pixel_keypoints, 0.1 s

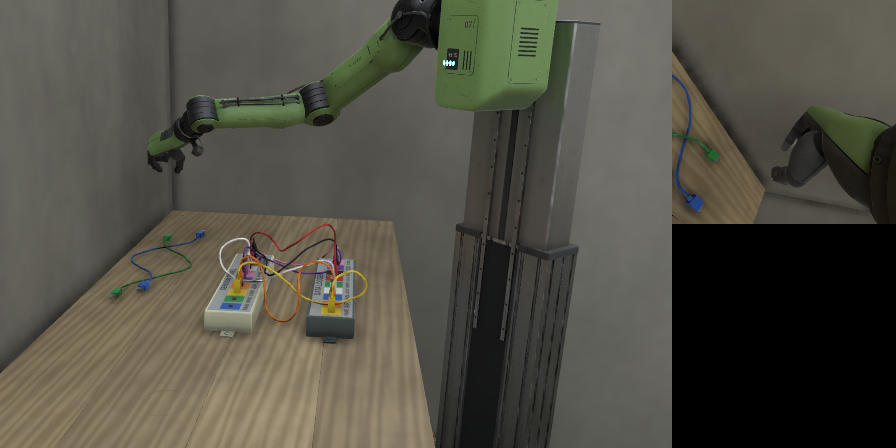R -427 -140 1712, -6 55 83, -100 -6 -3, 16, tips 15 25 124, 15 68 125, 6 43 74, -10 40 66. Base. Camera 543, 4 -96 -27

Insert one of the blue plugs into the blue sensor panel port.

R325370500341417500323416500t500500500i500500500m500500499r500500500 B500500499
